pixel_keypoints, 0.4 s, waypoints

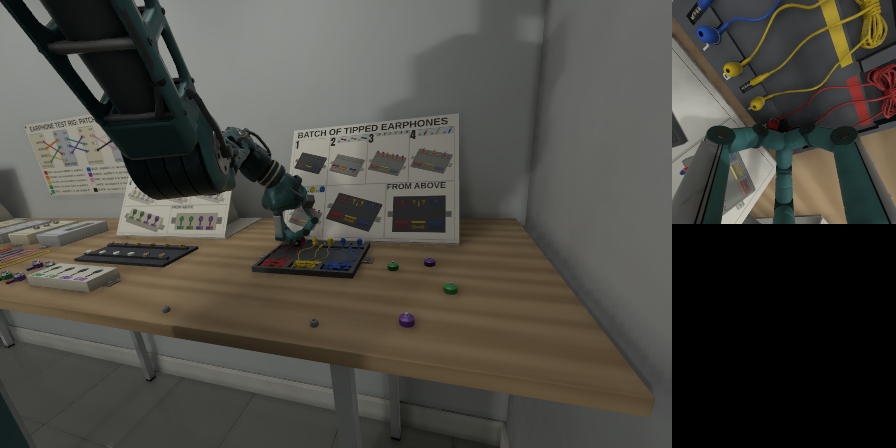R -96 39 702, 14 88 46, -96 23 -14, 0, tips 0 -8 135, 7 4 137, -7 4 135. Base. Camera 255, -10 -95 -30

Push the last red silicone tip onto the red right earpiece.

R447453501462523499454526499t500501500i497499498m502499499
